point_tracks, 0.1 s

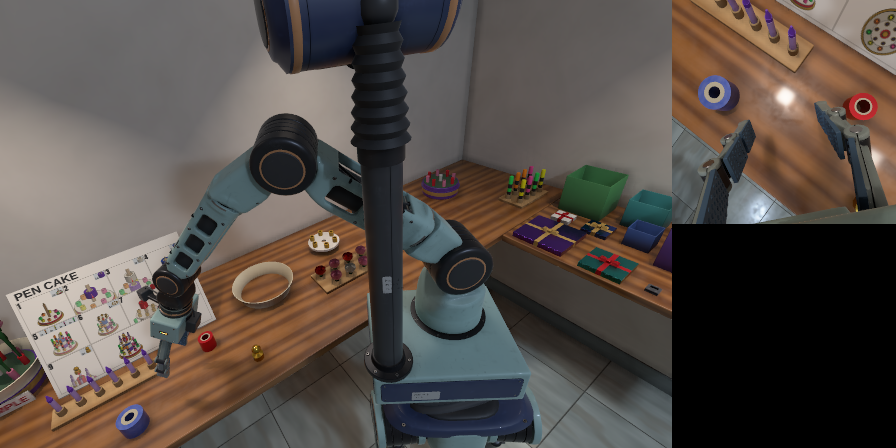R -394 314 801, -30 77 56, 11 -55 83, 76. Base. Camera 773, -11 -84 -53
0: (173.9, 322.9, 0.734)
1: (161.6, 371.2, 0.761)
2: (181.9, 336.5, 0.840)
base: (0.000, 0.000, 0.000)

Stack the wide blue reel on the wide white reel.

0: (148.0, 342.3, 0.707)
1: (136.3, 393.6, 0.730)
2: (156.7, 355.4, 0.810)
